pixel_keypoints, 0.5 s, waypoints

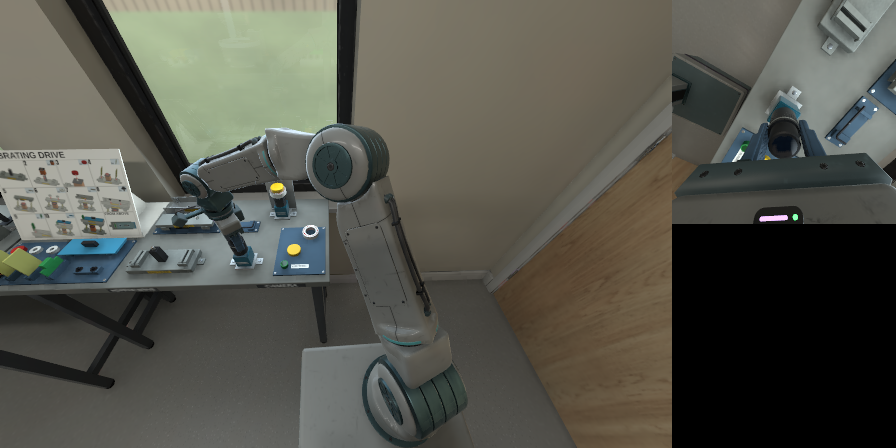R -292 52 655, -1 68 74, -65 -57 51, 42. Base. Camera 1420, 0 -69 -73

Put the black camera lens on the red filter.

R385483504404535507397518501 B500500500
